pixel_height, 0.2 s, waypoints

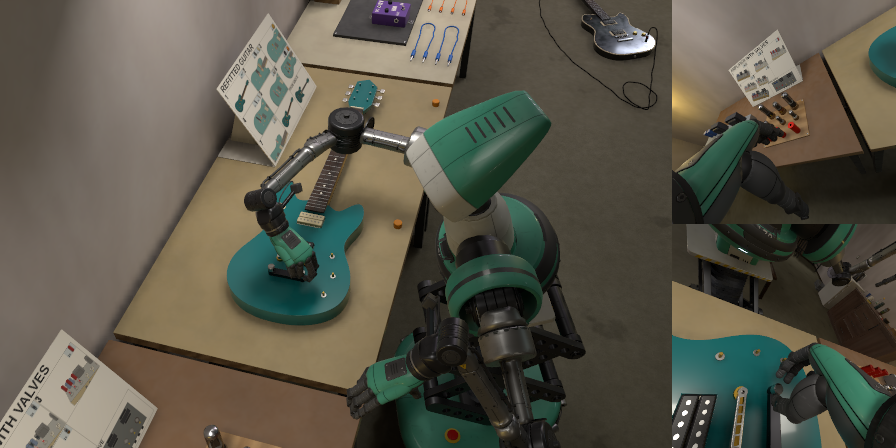R -122 1314 1054, -1 100 1, 75 1 -66, 24, tips 15 28 124, 24 66 125, 6 66 125, -10 40 66, -22 40 59. L 59 1142 614, 0 100 0, 100 0 7, 96, tips 15 12 123, 21 -106 124, 4 -106 125, -13 -107 122, -28 -104 102. Base. Camera 1400, -2 74 68, 100 3 0

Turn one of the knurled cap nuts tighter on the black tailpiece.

R301271079500502500499t500500500i499500499m500500500r500500500l500500499 L384395258 B500500500
